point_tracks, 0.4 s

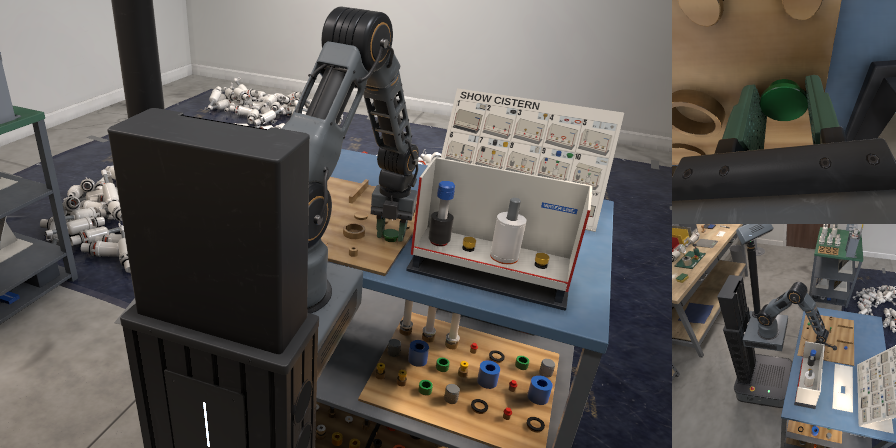R 129 18 1368, -3 88 48, 96 16 -23, 38. Base. Camera 701, 3 -87 -48
0: (394.5, 184.1, 1.310)
1: (378.2, 228.8, 1.374)
2: (402.7, 232.9, 1.361)
base: (0.000, 0.000, 0.000)

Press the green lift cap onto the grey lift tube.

0: (396.2, 166.1, 1.289)
1: (381.7, 212.7, 1.352)
2: (402.2, 216.0, 1.341)
